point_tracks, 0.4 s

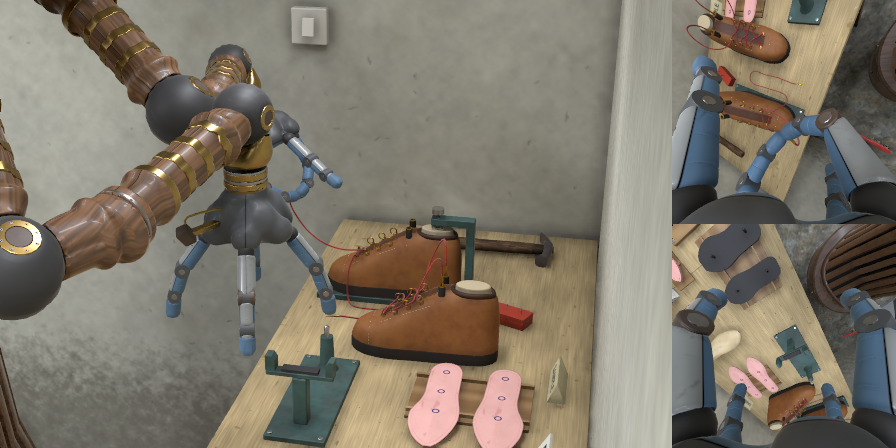R -120 115 1559, 1 92 39, -3 -39 92, 195, tips 0 -110 179, 109 0 179, 0 109 179, -109 0 179. L -71 -49 2100, 46 88 8, -67 41 -62, 0, tips 0 7 163, 122 0 175, 0 -9 164, -120 0 176. Base. Camera 1790, -1 -92 -39
0: (246.8, 226.2, 1.512)
1: (246.9, 341.4, 1.460)
2: (252.9, 271.1, 1.658)
3: (0.000, -0.110, 0.179)
4: (0.109, 0.000, 0.179)
5: (0.000, 0.109, 0.179)
6: (-0.109, 0.000, 0.179)
10: (268.6, 141.4, 2.090)
11: (294.1, 199.5, 2.094)
12: (301.4, 195.3, 2.106)
13: (0.000, 0.007, 0.163)
14: (0.122, 0.000, 0.175)
15: (0.000, -0.009, 0.164)
16: (-0.120, 0.000, 0.176)
base: (0.000, 0.000, 0.000)

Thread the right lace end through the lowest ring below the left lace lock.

0: (247.0, 226.2, 1.512)
1: (246.9, 341.4, 1.460)
2: (253.0, 271.2, 1.658)
10: (269.2, 149.2, 2.127)
11: (294.3, 206.0, 2.140)
12: (299.3, 202.1, 2.156)
13: (0.000, -0.008, 0.150)
14: (0.129, 0.000, 0.170)
15: (0.000, 0.016, 0.141)
16: (-0.119, 0.000, 0.176)
